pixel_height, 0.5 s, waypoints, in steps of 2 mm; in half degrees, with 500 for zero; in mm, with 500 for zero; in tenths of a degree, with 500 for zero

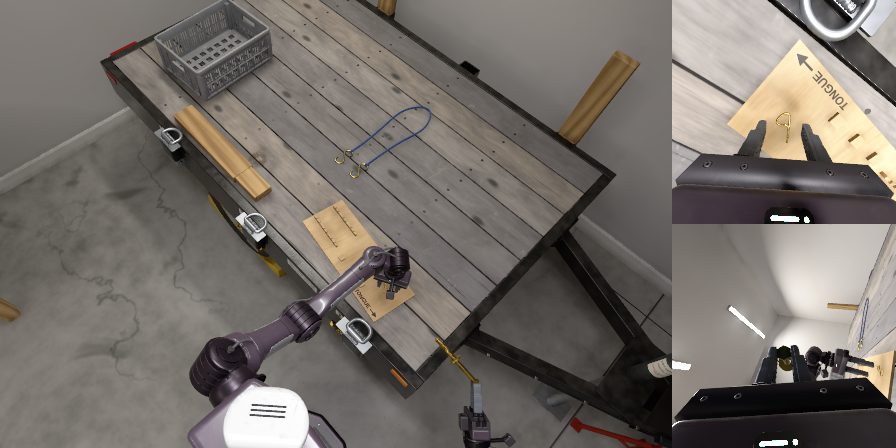R 425 1265 208, -3 -46 89, 12 88 46, 18. L 235 1451 562, 0 100 0, -95 0 31, 50. Base. Camera 2246, 3 88 48, 100 -4 0

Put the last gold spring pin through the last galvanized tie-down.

R475385491500500500482 L386289380500500500482 B500500500
